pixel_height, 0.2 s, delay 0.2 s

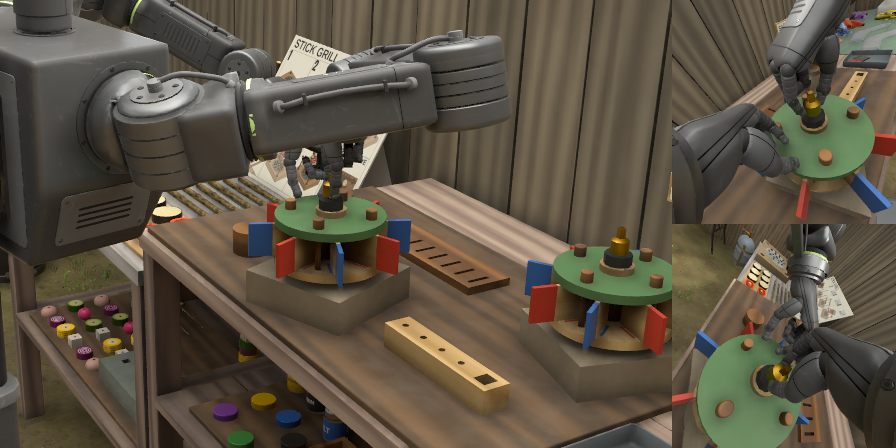R 11 517 1497, 0 100 0, -18 0 98, 10, tips 14 22 104, 13 52 105, 6 38 53, -9 36 47, -18 35 43. L -22 543 1549, 0 91 -42, -100 0 -1, 12, tips 12 -22 105, 12 -56 105, 5 -37 63, -8 -34 56, -18 -33 50. Base. Camera 705, 1 36 93, 100 -3 0

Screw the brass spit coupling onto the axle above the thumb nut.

R332188184499557500490t501515496i502486495m500500500r500499500l500500500 L309189161500500500501t500500500i500500500m500500500r500500500l500500500 B500500500
